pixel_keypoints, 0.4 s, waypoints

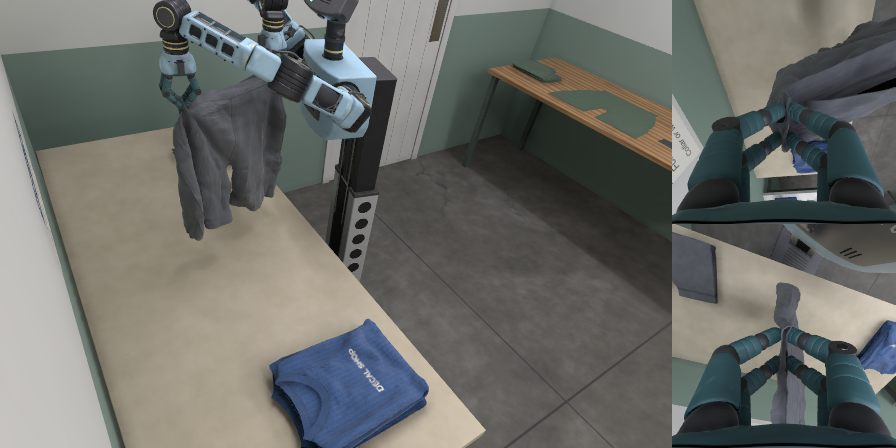R -200 -461 1436, -13 76 64, 77 48 -42, 0, tips 18 -9 128, 19 7 127, -19 7 128, -19 -8 128. L -405 -321 1228, -12 76 64, 89 -20 40, 0, tips 19 9 128, 19 -6 127, -19 -8 128, -19 7 128. Base. Camera 1148, 12 -76 -64

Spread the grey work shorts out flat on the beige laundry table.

R436215500432273500437276500t500525484i500466472m500464470r500537470 L341249499350316498342317498t500475484i500534473m500535471r500464471 B466617462
